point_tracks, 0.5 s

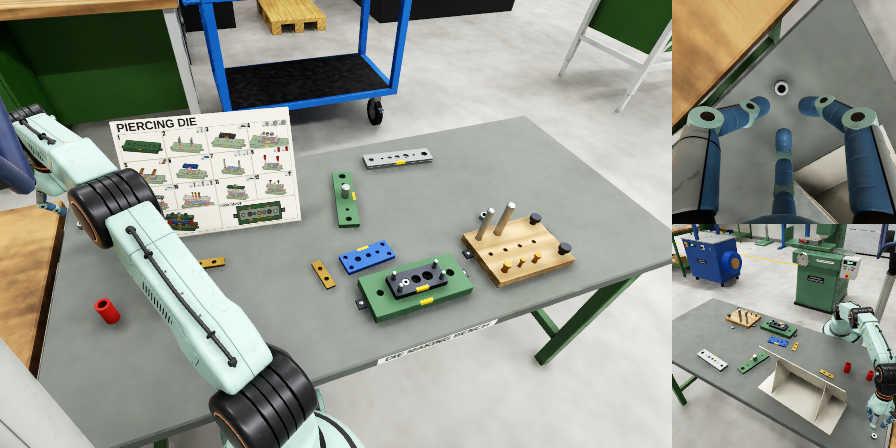R -655 -44 943, -20 59 79, 77 -40 49, 33, tips 0 -24 147, 21 12 146, -21 12 147. Base. Camera 759, 3 -69 -73
0: (54.1, 172.3, 0.849)
1: (60.7, 209.6, 0.930)
2: (84.4, 201.6, 0.956)
3: (0.000, -0.024, 0.147)
4: (0.021, 0.012, 0.146)
5: (-0.021, 0.012, 0.147)
base: (0.000, 0.000, 0.000)

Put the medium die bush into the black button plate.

0: (57.2, 178.8, 0.869)
1: (63.2, 214.4, 0.950)
2: (86.3, 206.5, 0.976)
4: (0.021, 0.012, 0.147)
